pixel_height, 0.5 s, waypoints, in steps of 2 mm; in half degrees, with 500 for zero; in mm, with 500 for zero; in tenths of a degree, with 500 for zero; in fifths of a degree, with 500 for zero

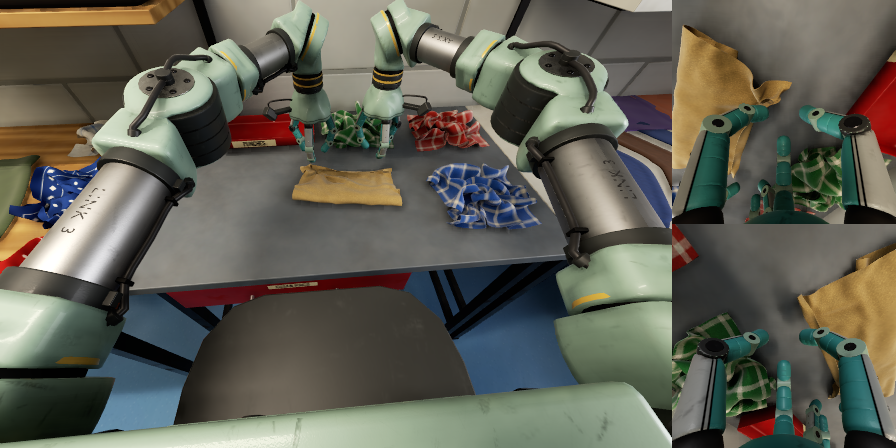R 104 377 550, 0 100 0, -81 0 -58, 41, tips 0 -29 146, 25 14 146, -25 14 147. L -57 378 536, 0 100 0, -83 -1 55, 41, tips 0 29 147, 25 -14 147, -24 -14 147. Base. Head -5 51. Camera 1207, 0 79 62, 100 0 0

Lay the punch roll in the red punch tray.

R379146417500487500506t500496500i503502500m497502500 L310149417500515500505t500503500i503498500m497498500 B500500500
